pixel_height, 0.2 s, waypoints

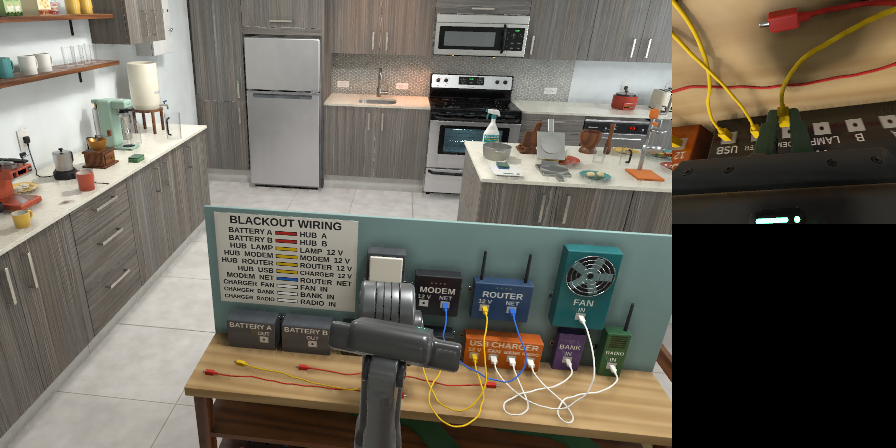R 211 915 1153, 9 86 49, -98 0 18, 12. Base. Camera 983, 1 40 92, 100 -2 0

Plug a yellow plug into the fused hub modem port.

R404360054499494500488 B500500500
